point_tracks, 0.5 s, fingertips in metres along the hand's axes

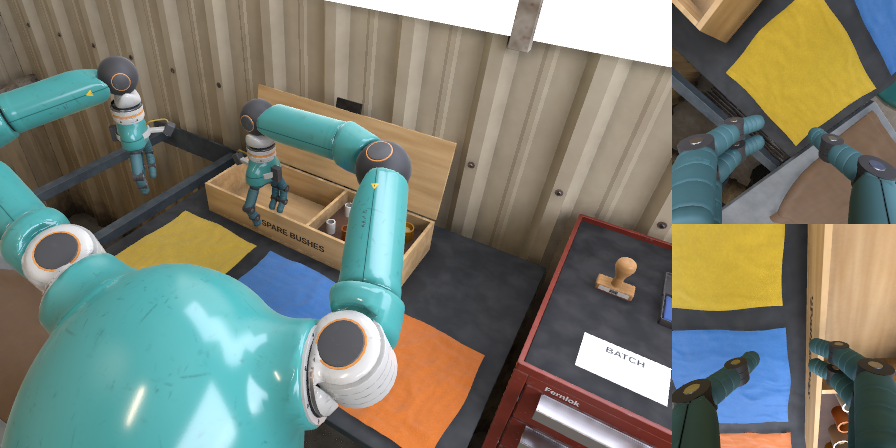R -157 -26 1100, -2 79 62, 54 -51 67, 50, tips 0 -34 146, 12 33 147, -12 33 147. L -417 -97 1063, -2 78 62, 21 61 -76, 44, tips 0 33 145, 12 -28 146, -12 -28 146. Base. Camera 789, 2 -78 -62
0: (261.9, 166.1, 1.026)
1: (255.7, 219.3, 1.077)
2: (275.3, 204.0, 1.123)
3 thumb: (0.000, -0.034, 0.146)
4 index: (0.012, 0.033, 0.147)
5 middle: (-0.012, 0.033, 0.147)
10: (131.7, 129.3, 0.988)
11: (143.5, 186.8, 1.039)
12: (146.1, 170.9, 1.087)
13 thumb: (0.000, 0.033, 0.145)
14 index: (0.012, -0.028, 0.146)
15 middle: (-0.012, -0.028, 0.146)
base: (0.000, 0.000, 0.000)

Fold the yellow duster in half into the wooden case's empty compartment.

0: (232.8, 184.7, 1.012)
1: (227.9, 237.7, 1.063)
2: (248.8, 221.5, 1.110)
3 thumb: (0.000, -0.034, 0.145)
10: (133.3, 150.5, 1.036)
11: (138.5, 205.3, 1.083)
12: (152.4, 188.0, 1.137)
13 thumb: (0.000, 0.034, 0.146)
14 index: (0.012, -0.033, 0.147)
15 middle: (-0.012, -0.033, 0.147)
